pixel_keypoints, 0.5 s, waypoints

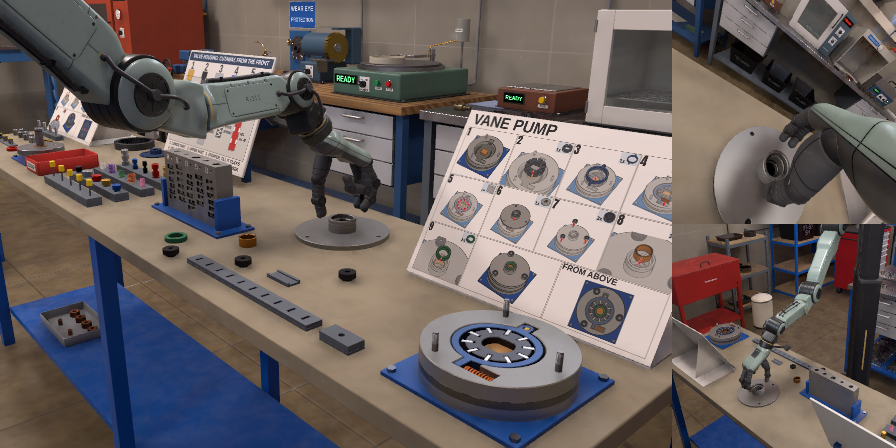R 12 -37 1302, 0 95 31, 85 -16 51, 73, tips 20 10 149, 31 102 150, 8 102 150, -13 48 80. Base. Camera 430, 0 -95 -31

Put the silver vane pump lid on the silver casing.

R505403504487496505524485502t500500500i500499500m500500500r500500500 B500500500
